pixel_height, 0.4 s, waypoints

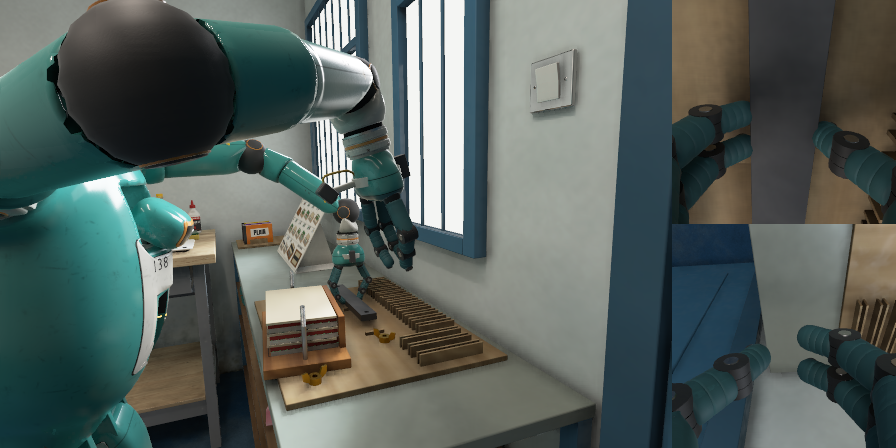R 82 127 518, 26 96 6, -29 2 96, 16, tips 0 -17 146, 12 16 147, -12 16 147. L 24 354 1009, 1 100 -5, 96 0 27, 34, tips 0 25 145, 12 -25 146, -12 -25 146. Base. Camera 392, -1 15 99, 100 4 0

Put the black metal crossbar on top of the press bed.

R398255265500500500501t500500500i500500500m500501501 L349289055500500500485t500470487i500522492m500524492 B500500500
